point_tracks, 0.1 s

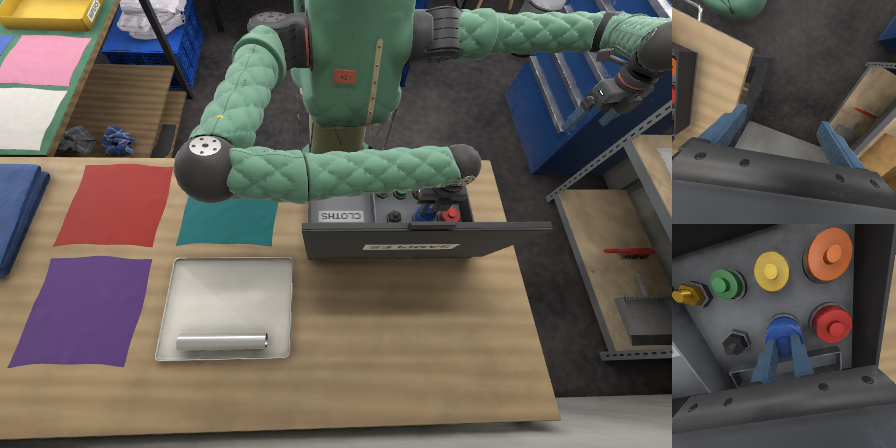R 253 -38 867, -4 42 91, 100 0 5, 20. L 633 -255 801, -4 42 91, 97 -18 13, 100. Base. Camera 825, 4 -42 -91
0: (443.2, 186.0, 0.759)
1: (420.5, 209.0, 0.867)
2: (434.9, 209.1, 0.868)
10: (627.4, 83.0, 0.692)
11: (606.1, 118.8, 0.809)
12: (564.7, 125.3, 0.793)
base: (0.000, 0.000, 0.000)

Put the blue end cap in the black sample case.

0: (443.0, 186.9, 0.760)
1: (421.7, 209.7, 0.868)
2: (433.4, 209.8, 0.869)
10: (627.5, 83.0, 0.692)
11: (606.1, 118.8, 0.809)
12: (564.8, 125.3, 0.793)
